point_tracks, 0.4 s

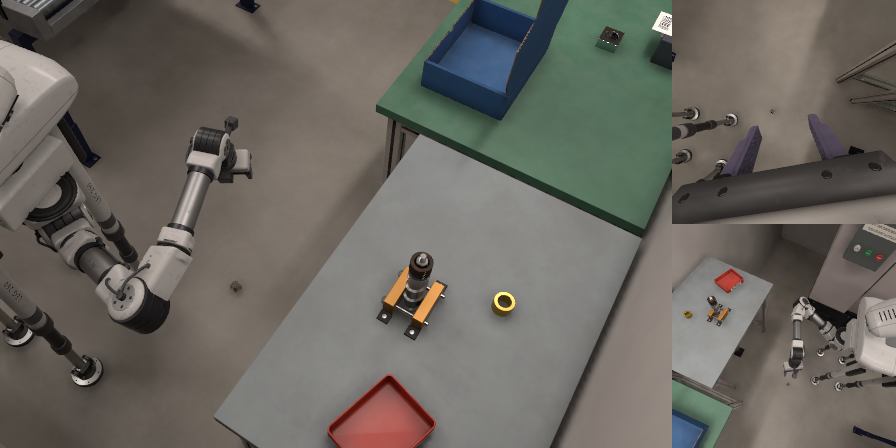R -247 -122 1528, 6 20 98, 100 -1 -6, 62. Base. Camera 1932, 0 -53 -85
0: (222.1, 158.3, 1.411)
1: (217.1, 173.4, 1.530)
2: (250.3, 172.9, 1.526)
base: (0.000, 0.000, 0.000)

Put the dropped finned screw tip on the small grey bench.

0: (222.0, 161.1, 1.421)
1: (217.2, 175.8, 1.541)
2: (250.1, 175.5, 1.536)
